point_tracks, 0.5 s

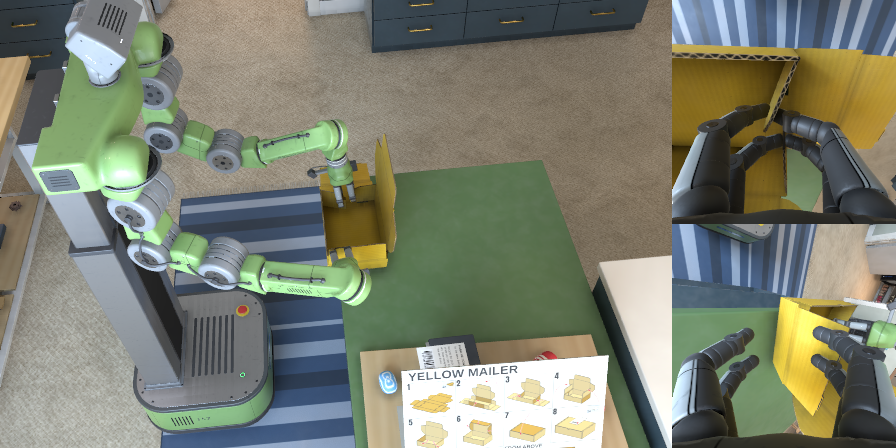R 25 122 1761, -2 -4 100, -27 -96 -5, 65, tips 18 -41 147, 18 40 147, -18 41 146, -18 -39 147. L 31 -82 2007, 18 61 77, -9 -77 63, 0, tips 16 -9 139, 18 -22 144, -18 -6 139, -18 7 139. Base. Camera 2350, -5 -63 -78
0: (346.7, 276.3, 1.641)
1: (349.2, 286.6, 1.762)
2: (340.4, 254.8, 1.759)
3: (0.018, -0.041, 0.147)
4: (0.018, 0.040, 0.147)
5: (-0.018, 0.041, 0.146)
6: (-0.018, -0.039, 0.147)
10: (338.5, 167.3, 1.915)
11: (345.4, 192.3, 2.014)
12: (346.1, 197.4, 2.001)
13: (0.016, -0.009, 0.139)
14: (0.018, -0.022, 0.144)
15: (-0.018, -0.006, 0.139)
16: (-0.018, 0.007, 0.139)
base: (0.000, 0.000, 0.000)

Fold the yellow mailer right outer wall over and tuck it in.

0: (351.8, 244.2, 1.689)
1: (353.8, 266.4, 1.800)
2: (347.2, 235.2, 1.814)
4: (0.018, 0.041, 0.147)
5: (-0.018, 0.042, 0.146)
6: (-0.018, -0.040, 0.147)
10: (338.6, 168.9, 1.920)
11: (345.1, 193.6, 2.020)
12: (345.8, 198.7, 2.007)
13: (0.018, -0.026, 0.125)
14: (0.018, 0.002, 0.135)
15: (-0.018, 0.007, 0.133)
16: (-0.018, -0.006, 0.133)
